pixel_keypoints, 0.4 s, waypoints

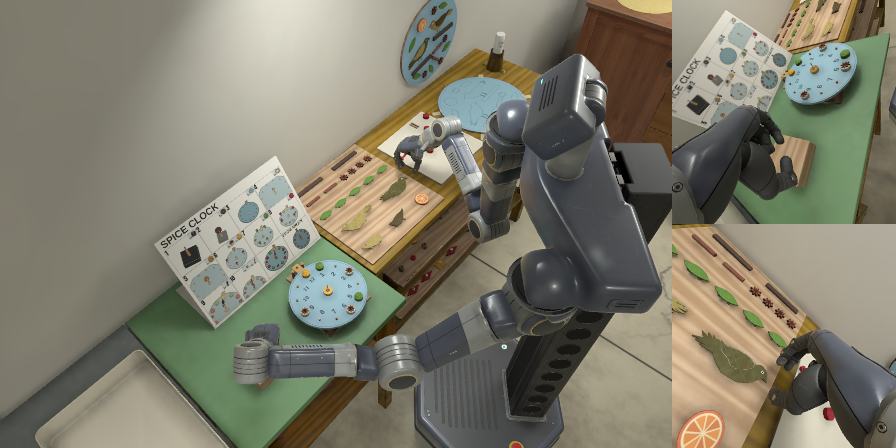R 235 -187 1721, 7 63 77, -78 -44 43, 33, tips 15 23 124, 23 71 125, 7 71 125, -10 40 66, -21 39 59. L -141 307 1234, 7 63 77, 6 77 -63, 9, tips 17 -30 106, 18 -64 108, 7 -44 74, -10 -40 66, -21 -39 60. Base. Camera 1296, -7 -63 -77

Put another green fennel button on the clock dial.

R590335551593379550582372547t500500500i500500500m500500500r500500500l500500500 L431657500439703498440682502t500500500i500500500m500500500r500500500l500500500 B500500500
